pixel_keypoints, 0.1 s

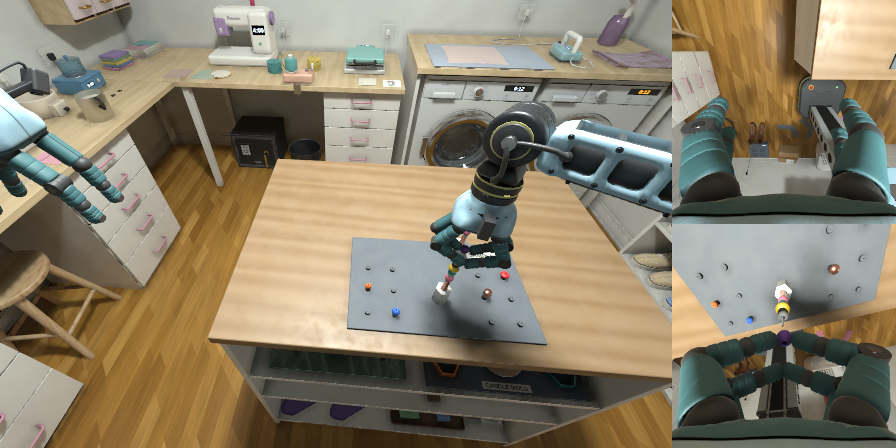R 211 64 492, -5 78 62, 94 25 -24, 10, tips 19 -13 109, 19 14 109, -19 6 109, -19 -7 108. L -350 -29 363, 0 70 72, 100 6 -6, 112, tips 19 66 131, 19 -66 131, -19 -66 131, -19 66 131. Base. Camera 563, 0 -69 -72

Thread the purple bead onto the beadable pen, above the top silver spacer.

R649467505615552503631558505t500502499i500498499m500498499r500502499 L136320500 B500500500
